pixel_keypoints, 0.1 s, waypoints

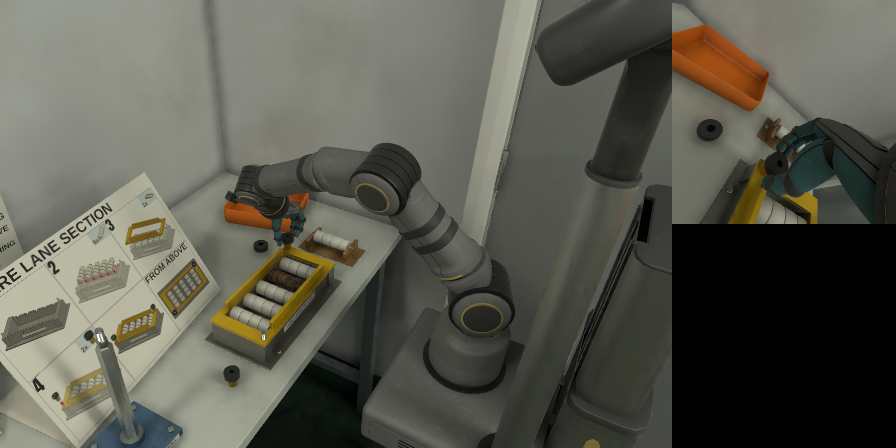R -109 28 1213, -4 81 58, 60 -44 66, 35, tips 13 16 105, 19 63 105, 6 63 105. Base. Camera 1582, 3 -81 -58

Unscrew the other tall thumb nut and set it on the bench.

R449450499438521507464514492t500500500i500500500m500500500 B501500500
